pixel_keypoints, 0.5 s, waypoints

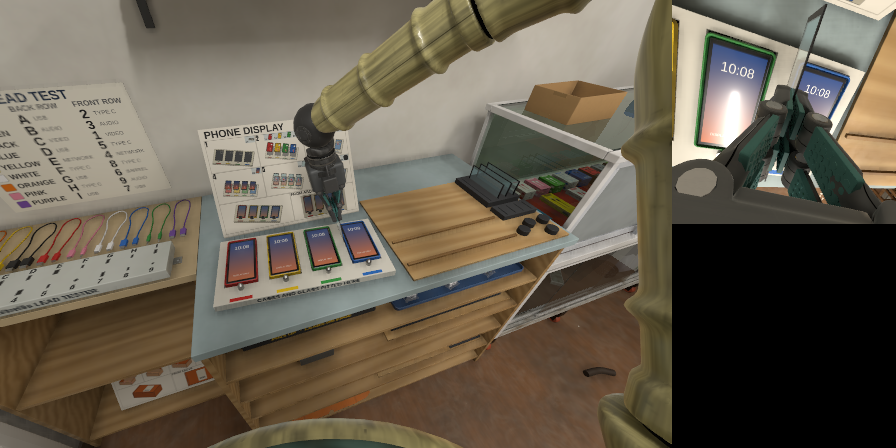R -4 -34 705, 17 72 68, 95 -30 8, 0. Base. Camera 1390, 0 -76 -65

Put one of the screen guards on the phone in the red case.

R406449405427509417431507415 B500500500
